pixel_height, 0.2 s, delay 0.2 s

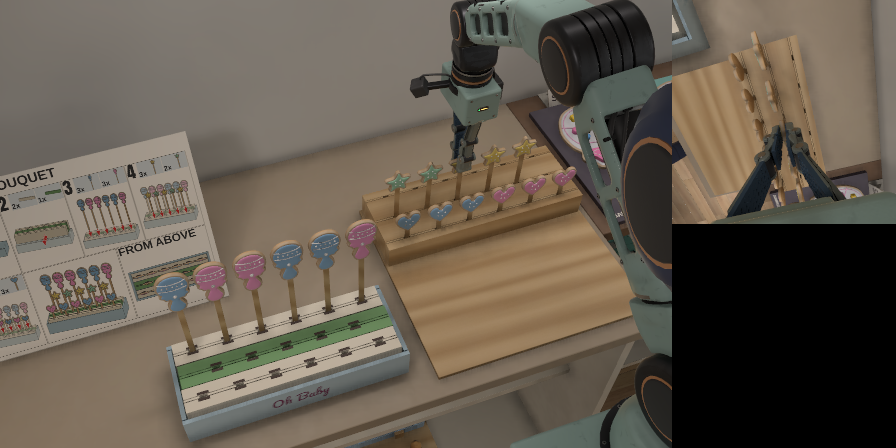R 186 935 943, 1 100 1, -32 -1 95, 8. Base. Camera 1095, -3 76 65, 100 3 0

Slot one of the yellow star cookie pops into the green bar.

R462153171500500500499 B500500500
